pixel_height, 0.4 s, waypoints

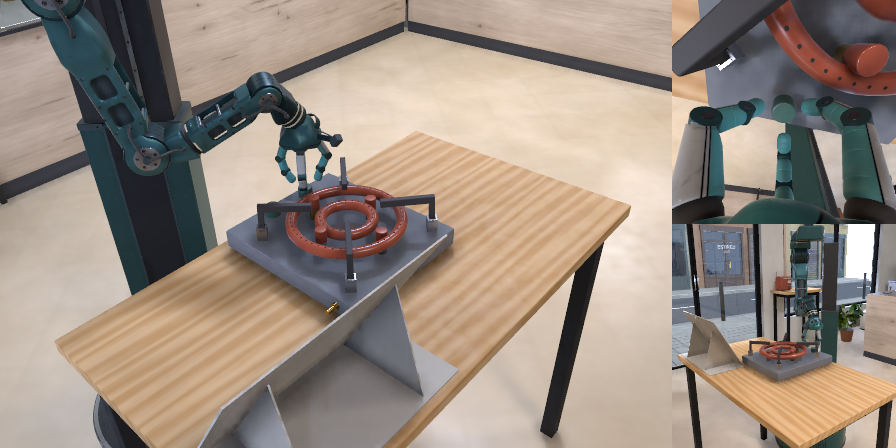R -108 718 1210, 0 100 1, -86 1 -52, 49, tips 0 -34 151, 28 16 152, -28 16 152. Base. Camera 809, -3 57 82, 100 5 0

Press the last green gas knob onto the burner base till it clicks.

R291141177499490500559t500467501i528516501m472516501 B500500500
